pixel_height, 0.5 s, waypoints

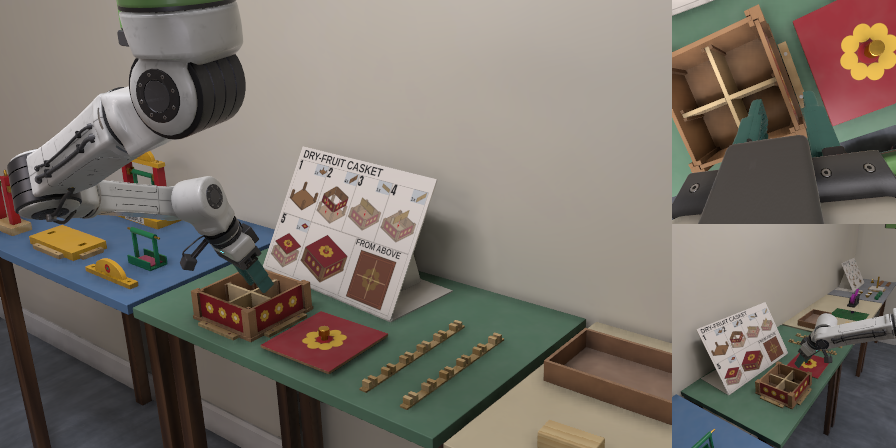R -196 697 1565, 38 88 28, 59 0 -80, 40. Base. Camera 810, -2 35 94, 100 6 0

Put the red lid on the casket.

R308298100500542500500 B500500500
